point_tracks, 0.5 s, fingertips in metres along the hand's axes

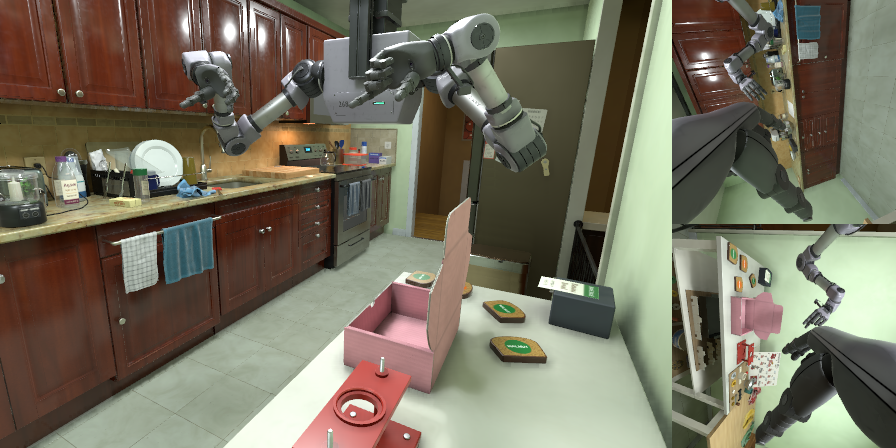R -316 -292 899, -14 71 -69, 99 5 -14, 96, tips 15 -12 123, 26 105 124, 5 106 125, -16 106 122, -40 102 103. L 72 -238 689, -63 64 -44, 69 20 -70, 72, tips 15 12 123, 26 -105 125, 5 -43 74, -11 -40 66, -27 -38 60. Base. Camera 404, 2 -97 -24
0: (222.9, 81.6, 0.981)
1: (184.0, 103.6, 0.907)
2: (228.4, 103.7, 0.891)
3 thumb: (0.015, -0.012, 0.123)
4 index: (0.026, 0.105, 0.124)
5 middle: (0.005, 0.106, 0.125)
6 ring: (-0.016, 0.106, 0.122)
7 little: (-0.040, 0.102, 0.103)
10: (408.1, 67.3, 0.742)
11: (393.0, 95.3, 0.657)
12: (355.8, 97.3, 0.721)
13 thumb: (0.015, 0.012, 0.123)
14 index: (0.026, -0.105, 0.125)
15 middle: (0.005, -0.043, 0.074)
16 ring: (-0.011, -0.040, 0.066)
17 little: (-0.027, -0.038, 0.060)
base: (0.000, 0.000, 0.000)

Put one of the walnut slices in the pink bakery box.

0: (222.9, 81.6, 0.981)
1: (183.9, 103.6, 0.907)
2: (228.4, 103.8, 0.890)
10: (407.7, 69.7, 0.746)
11: (390.4, 97.4, 0.662)
12: (355.2, 100.2, 0.729)
14 index: (0.026, -0.104, 0.124)
16 ring: (-0.011, -0.040, 0.067)
17 little: (-0.027, -0.037, 0.060)
